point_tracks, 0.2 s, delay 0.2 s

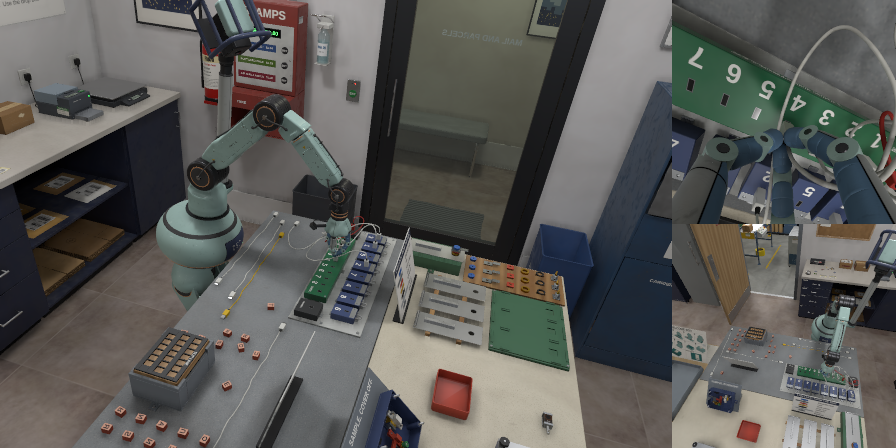R 0 102 1853, -7 85 52, 36 -47 81, 3, tips 0 -10 146, 9 3 146, -8 3 145. Base. Camera 2023, 8 -85 -53
0: (337.3, 223.1, 1.790)
1: (333.8, 252.5, 1.844)
2: (336.0, 249.3, 1.862)
3: (0.000, -0.010, 0.146)
4: (0.009, 0.003, 0.146)
5: (-0.008, 0.003, 0.145)
base: (0.000, 0.000, 0.000)

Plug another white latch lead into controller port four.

0: (336.9, 227.5, 1.799)
1: (333.1, 256.6, 1.852)
2: (335.5, 253.1, 1.872)
4: (0.009, 0.005, 0.147)
5: (-0.009, 0.006, 0.147)
